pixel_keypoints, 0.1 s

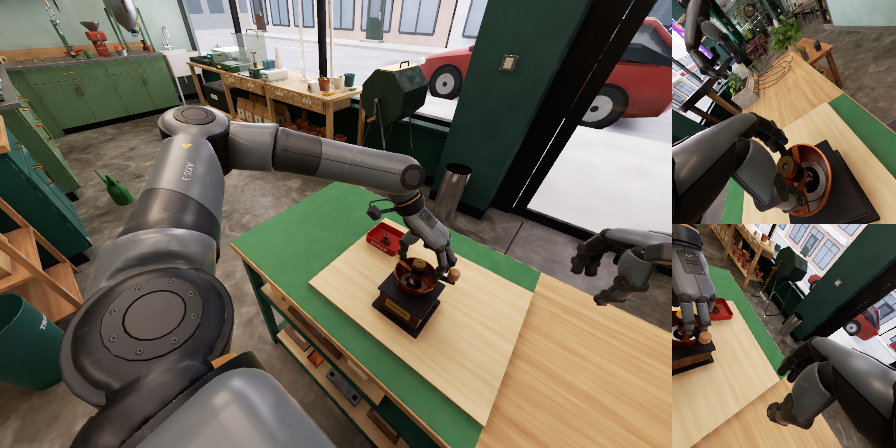R 415 92 401, 1 76 65, 26 -63 73, 42, tips 17 18 124, 26 75 125, 6 76 125, -13 40 67. L 198 91 582, 1 76 65, -83 -36 43, 67, tips 18 -5 123, 27 -89 125, 6 -88 124, -13 -40 66. Camera 1469, 0 -75 -66

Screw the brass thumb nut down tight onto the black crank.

R817500500766610495745561504t500500500i500500500m500500500r500500500 L596499501564544503603570498t500501500i500498500m500498500r500500500
